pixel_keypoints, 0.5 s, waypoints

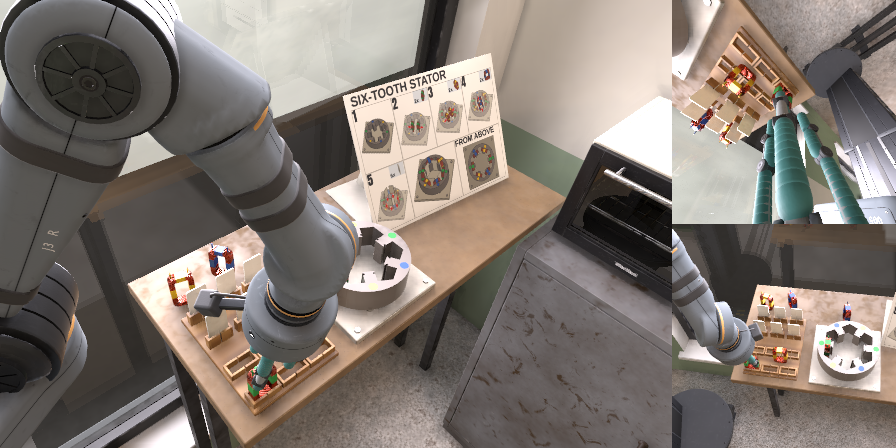R -93 192 690, -24 56 79, 62 71 -32, 44. Base. Camera 727, 6 -74 -67

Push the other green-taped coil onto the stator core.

R441670542416691536441745537 B500500500
